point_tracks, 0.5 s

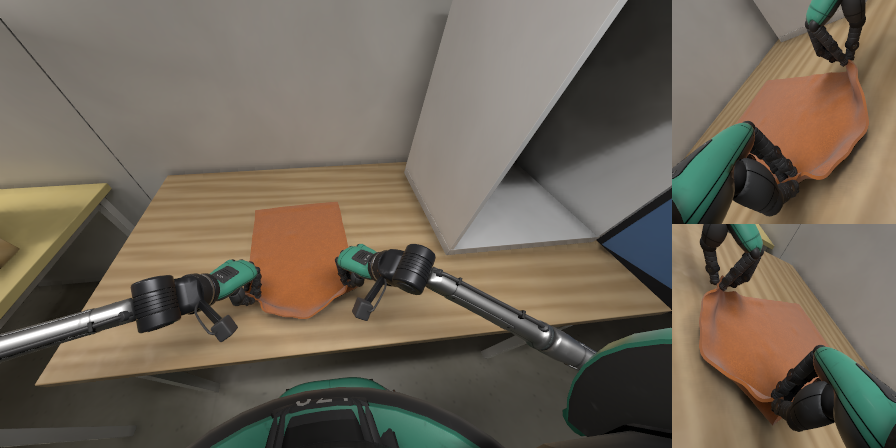R 28 138 549, -7 61 79, -71 -59 40, 0, tips 15 37 124, 22 48 125, 5 49 124, -13 47 122, -28 49 109. L -190 163 528, 4 61 79, -46 71 -53, 1, tips 16 -30 124, 22 -46 124, 6 -46 125, -13 -47 122, -28 -50 110. Base. Head -6 46. Camera 1373, 1 -66 -75
0: (353.0, 254.9, 0.455)
1: (349.5, 282.2, 0.546)
2: (343.5, 276.6, 0.553)
3: (0.015, 0.037, 0.124)
4: (0.022, 0.048, 0.125)
5: (0.005, 0.049, 0.124)
6: (-0.013, 0.047, 0.122)
7: (-0.028, 0.049, 0.109)
10: (234.3, 269.5, 0.433)
11: (251.4, 296.1, 0.523)
12: (257.2, 288.4, 0.534)
13: (0.016, -0.030, 0.124)
14: (0.022, -0.046, 0.124)
15: (0.006, -0.046, 0.125)
16: (-0.013, -0.047, 0.122)
17: (-0.028, -0.050, 0.110)
base: (0.000, 0.000, 0.000)
head: (-0.100, 0.798)

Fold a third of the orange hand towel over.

0: (351.6, 239.1, 0.460)
1: (348.8, 269.4, 0.550)
2: (343.2, 263.8, 0.558)
3: (0.019, 0.065, 0.111)
4: (0.019, 0.032, 0.118)
5: (0.005, 0.044, 0.121)
6: (-0.013, 0.048, 0.122)
7: (-0.028, 0.050, 0.109)
10: (232.1, 253.4, 0.439)
11: (248.9, 283.2, 0.527)
12: (254.2, 276.0, 0.538)
13: (0.018, -0.057, 0.113)
14: (0.019, -0.033, 0.118)
15: (0.005, -0.039, 0.121)
17: (-0.028, -0.049, 0.110)
